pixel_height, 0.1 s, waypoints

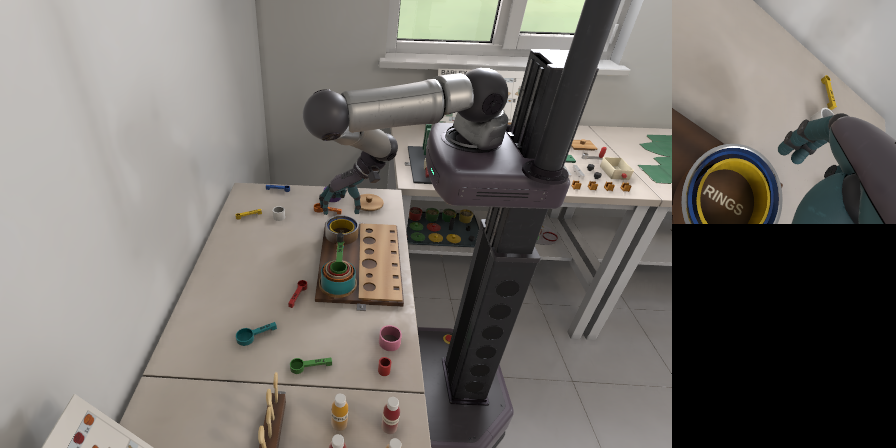R 28 753 1104, 0 100 1, -100 0 4, 79, tips 15 0 124, 24 93 126, 6 94 125, -10 40 66, -22 39 59. Base. Camera 845, 1 59 81, 100 -2 0

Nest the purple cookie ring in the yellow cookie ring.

R336190092499499499497t500502500i500499500m500497500r500500500l500500499 B501499500
